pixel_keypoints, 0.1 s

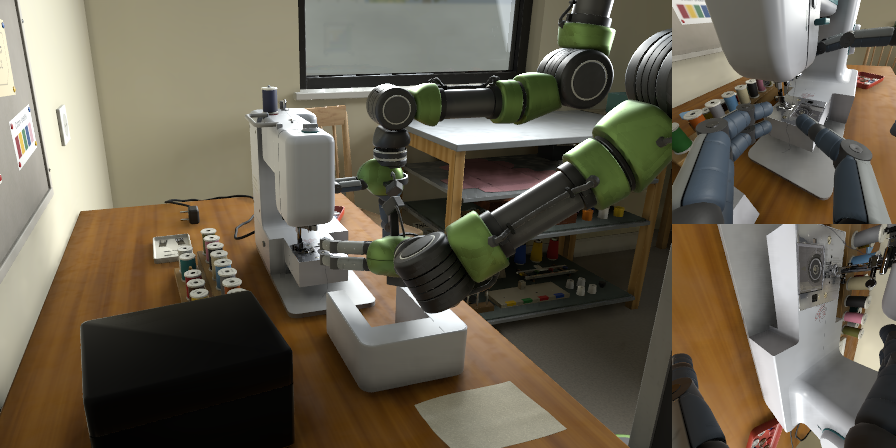R 14 12 1007, -60 80 9, -75 -51 -43, 126, tips 0 -103 127, 12 98 131, -12 102 129. L 3 38 862, -73 -6 69, 69 -8 72, 25, tips 0 22 145, 12 -21 146, -12 -21 146. Base. Camera 433, 0 -94 -34

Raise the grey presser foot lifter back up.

R539430496534538500471486501t500500500i500503498m500500500 L562547500512533502490538498t500500500i500499500m500500500 B500500500
